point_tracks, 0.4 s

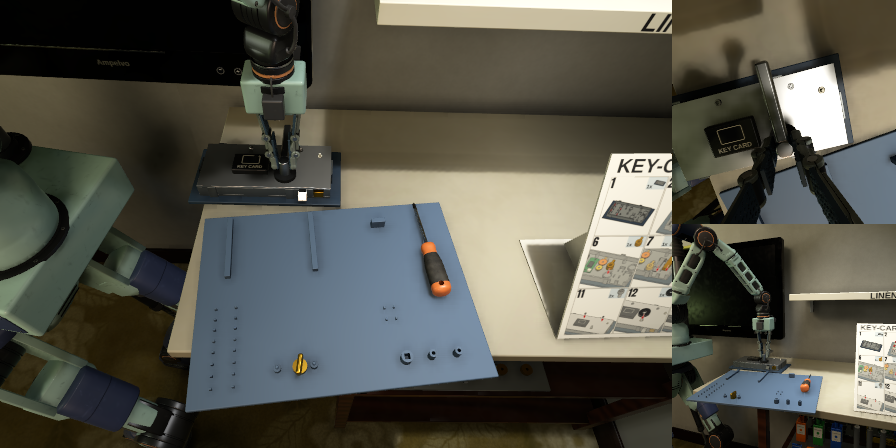R -99 -126 742, -2 58 81, 100 1 2, 21. Base. Camera 613, 3 -59 -81
0: (276.5, 103.3, 0.645)
1: (271.7, 156.0, 0.742)
2: (293.5, 156.2, 0.743)
base: (0.000, 0.000, 0.000)

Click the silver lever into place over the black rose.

0: (276.7, 104.7, 0.647)
1: (267.8, 156.9, 0.743)
2: (297.5, 157.3, 0.745)
